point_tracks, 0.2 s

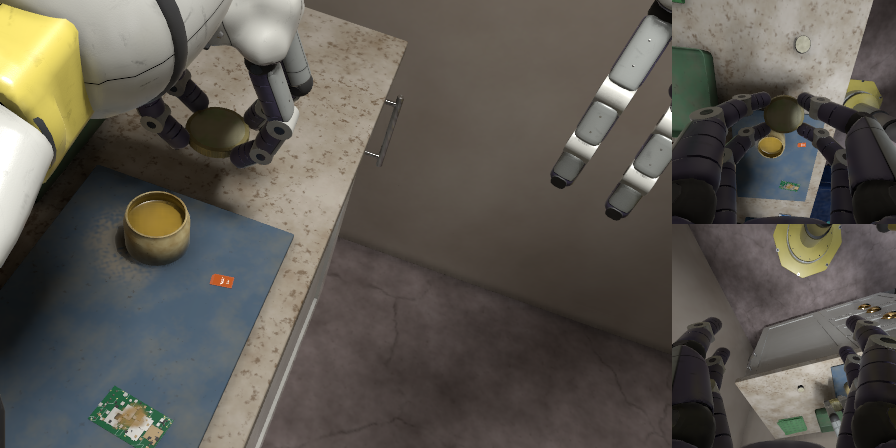R 313 -108 730, -18 62 77, -55 58 -60, 202, tips 29 -117 235, 29 116 235, -29 116 235, -29 -116 235. L -133 -114 782, -16 54 82, 96 28 0, 43, tips 30 34 234, 29 -34 234, -29 -36 234, -29 37 234. Camera 667, 17 -62 -77
0: (696.1, 26.5, 0.638)
1: (658.7, 73.5, 0.797)
2: (596.9, 178.2, 0.664)
3: (0.029, -0.117, 0.235)
4: (0.029, 0.116, 0.235)
5: (-0.029, 0.116, 0.235)
6: (-0.029, -0.116, 0.235)
10: (220.1, 41.8, 0.683)
11: (243.8, 129.9, 0.782)
12: (190.9, 114.3, 0.781)
13: (0.030, 0.034, 0.234)
14: (0.029, -0.034, 0.234)
15: (-0.029, -0.036, 0.234)
16: (-0.029, 0.037, 0.234)

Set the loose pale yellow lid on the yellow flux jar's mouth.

0: (695.6, 26.6, 0.638)
1: (658.7, 73.2, 0.796)
2: (596.5, 178.5, 0.664)
10: (185.0, 65.6, 0.649)
11: (208.4, 154.1, 0.746)
12: (165.7, 141.8, 0.746)
13: (0.029, 0.026, 0.232)
14: (0.029, -0.023, 0.231)
15: (-0.029, -0.025, 0.231)
16: (-0.029, 0.026, 0.232)
